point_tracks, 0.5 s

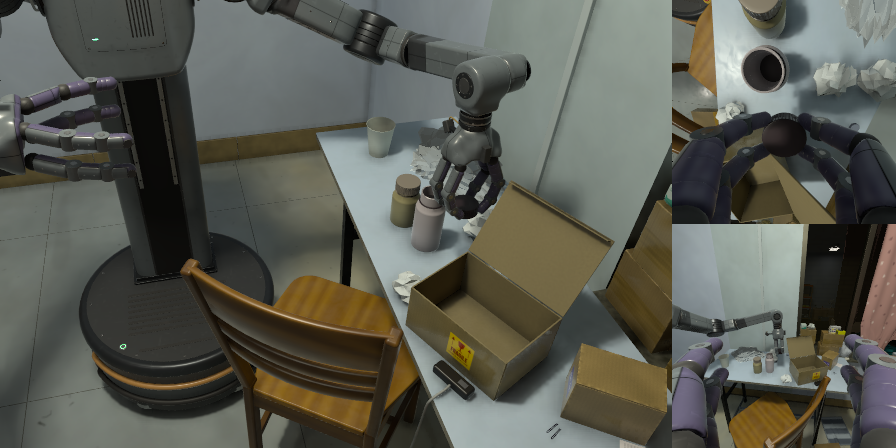R -307 -137 862, 93 -16 34, 37 58 -73, 151, tips 22 -87 176, 22 87 176, -22 87 176, -22 -87 176. L 263 -42 1276, 2 81 58, 92 -24 31, 32, tips 22 26 175, 22 -25 175, -22 -26 175, -22 27 175. Camera 957, 3 -76 -65
0: (17.5, 133.8, 0.821)
1: (106.7, 97.3, 0.924)
2: (120.2, 154.9, 0.799)
3: (0.022, -0.087, 0.176)
4: (0.022, 0.087, 0.176)
5: (-0.022, 0.087, 0.176)
6: (-0.022, -0.087, 0.176)
10: (469.9, 151.1, 1.206)
11: (474.3, 199.7, 1.284)
12: (452.7, 205.6, 1.268)
13: (0.022, 0.026, 0.175)
14: (0.022, -0.025, 0.175)
15: (-0.022, -0.026, 0.175)
16: (-0.022, 0.027, 0.175)

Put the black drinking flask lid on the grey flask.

0: (17.1, 133.4, 0.821)
1: (106.4, 97.0, 0.924)
2: (119.8, 154.5, 0.799)
10: (434.6, 129.5, 1.235)
11: (443.2, 177.5, 1.311)
12: (431.1, 184.8, 1.294)
13: (0.022, 0.004, 0.166)
14: (0.022, 0.007, 0.161)
15: (-0.022, 0.007, 0.161)
16: (-0.022, -0.008, 0.160)
